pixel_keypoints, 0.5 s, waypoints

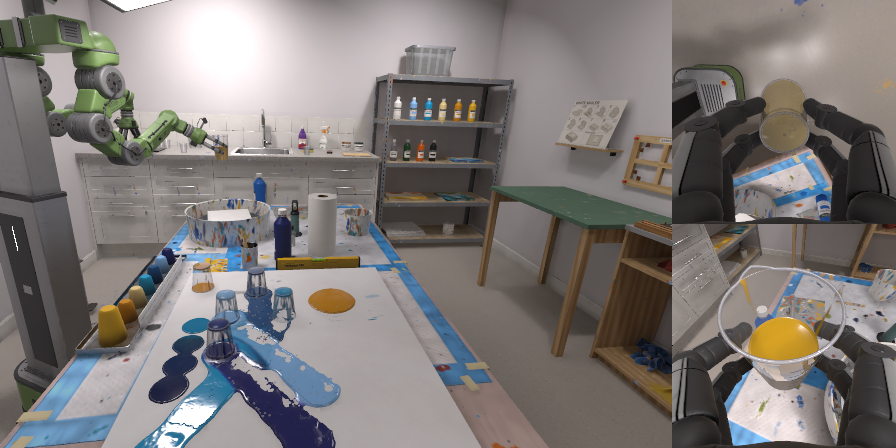R -561 -371 1779, 74 37 56, 49 29 -82, 58, tips 18 -38 147, 18 37 146, -18 37 146, -18 -38 146. L -1106 -422 1970, -3 95 30, 37 -27 89, 35, tips 18 25 146, 18 -25 146, -18 -23 146, -18 23 147. Base. Camera 559, 3 -95 -31

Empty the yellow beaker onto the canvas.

R362367500383384497387387503t500509499i500487498m500486498r500514498 L293348500299382496292383504t500493498i501510497m501509497r501493499 B500500500
